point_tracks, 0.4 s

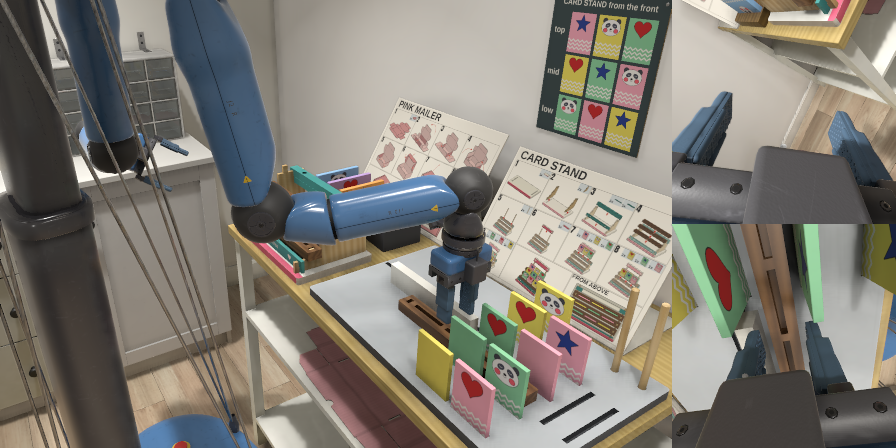R 206 148 987, 1 90 44, -85 24 -46, 41. L -423 -142 1508, 86 40 31, -38 92 -12, 94. Base. Camera 666, -1 -90 -44
0: (461.0, 247.8, 0.933)
1: (467.7, 303.5, 1.001)
2: (441.1, 314.2, 0.973)
10: (130.3, 149.5, 1.471)
11: (165.7, 189.0, 1.501)
12: (183.5, 149.9, 1.515)
base: (0.000, 0.000, 0.000)

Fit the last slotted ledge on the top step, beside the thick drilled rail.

0: (463.9, 254.7, 0.935)
1: (470.8, 309.9, 1.002)
2: (444.3, 320.9, 0.974)
10: (130.2, 149.5, 1.471)
11: (165.6, 189.0, 1.501)
12: (183.4, 149.9, 1.515)
